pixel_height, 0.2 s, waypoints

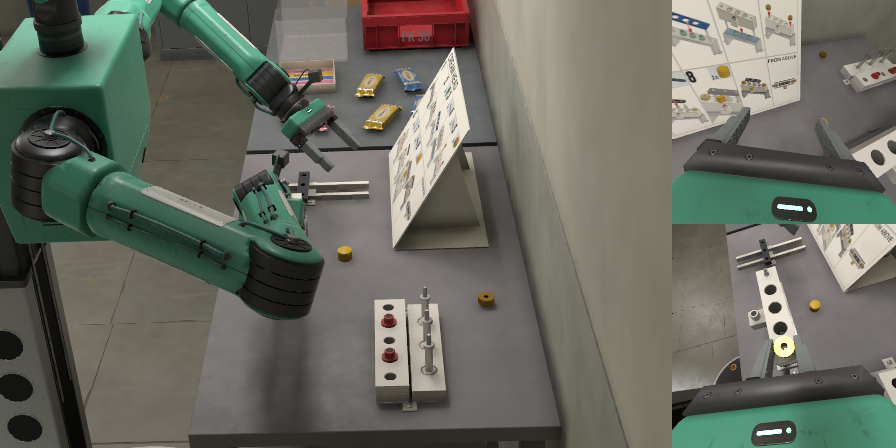R -151 1042 1774, 10 71 70, 99 0 -14, 28. L -43 1036 2050, 68 60 -41, -52 -1 -86, 96. Base. Camera 1195, -3 51 86, 100 5 0

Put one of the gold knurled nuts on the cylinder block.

R282230146500500500472 L340153159 B500500500
